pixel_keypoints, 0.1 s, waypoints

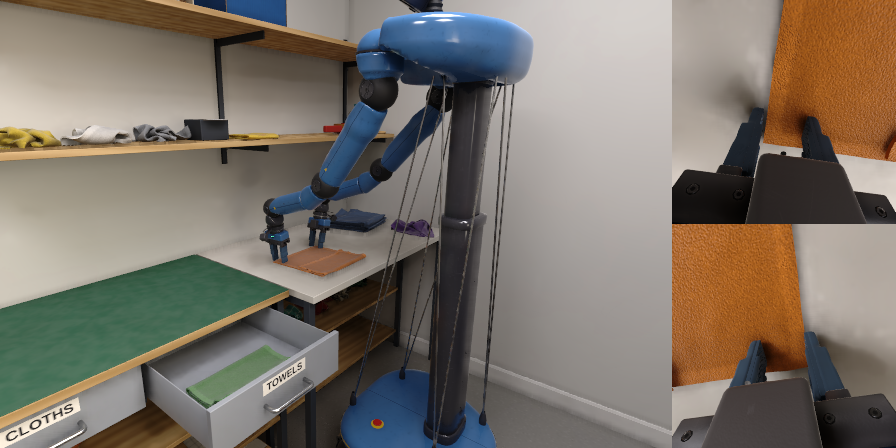R -92 96 1860, -14 99 6, -81 -15 57, 42. L -233 143 1684, 8 93 36, 81 15 -57, 42. Base. Camera 1383, 1 -97 -25

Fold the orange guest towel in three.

R483492500483532501476530497 L441511500448553502440549498 B499500500
